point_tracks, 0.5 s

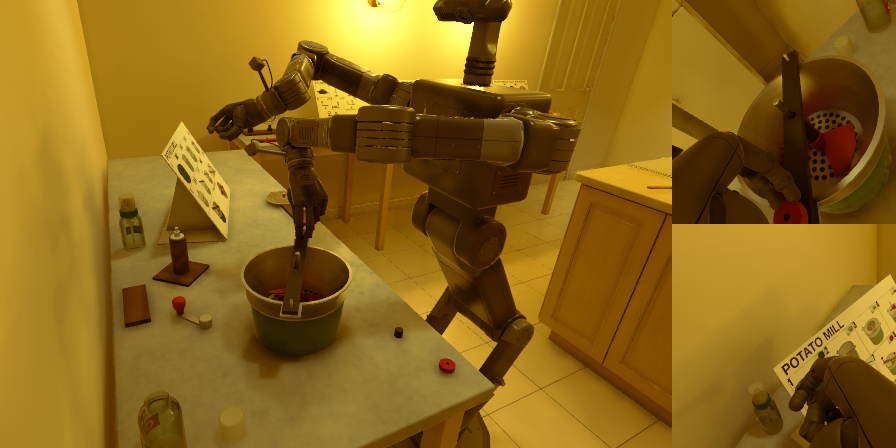R -298 -212 1001, -60 77 -20, -66 -35 66, 27, tips 16 17 106, 16 76 107, 6 44 74, -10 40 66, -22 39 60. L -79 15 920, -4 90 44, -34 -42 84, 20, tips 15 -28 124, 23 -62 125, 6 -64 125, -10 -42 56, -22 -42 51. Base. Camera 584, 5 -90 -43
0: (244.9, 101.2, 1.025)
1: (217.7, 138.2, 0.985)
2: (208.6, 134.2, 1.017)
3: (0.016, 0.017, 0.106)
4: (0.016, 0.076, 0.107)
5: (0.006, 0.044, 0.074)
6: (-0.010, 0.040, 0.066)
7: (-0.022, 0.039, 0.060)
10: (299.8, 179.2, 0.868)
11: (297.3, 225.9, 0.937)
12: (302.0, 233.7, 0.903)
13: (0.015, -0.028, 0.124)
14: (0.023, -0.062, 0.125)
15: (0.006, -0.064, 0.125)
16: (-0.010, -0.042, 0.056)
17: (-0.022, -0.042, 0.051)
base: (0.000, 0.000, 0.000)

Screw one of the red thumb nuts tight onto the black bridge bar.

0: (244.8, 101.2, 1.025)
1: (217.6, 138.2, 0.985)
2: (208.5, 134.2, 1.017)
4: (0.017, 0.077, 0.107)
7: (-0.021, 0.039, 0.060)
10: (300.2, 178.6, 0.874)
11: (304.2, 227.7, 0.933)
12: (295.2, 230.5, 0.917)
13: (0.016, -0.048, 0.118)
14: (0.022, -0.053, 0.122)
15: (0.006, -0.052, 0.120)
16: (-0.010, -0.043, 0.056)
17: (-0.021, -0.041, 0.051)
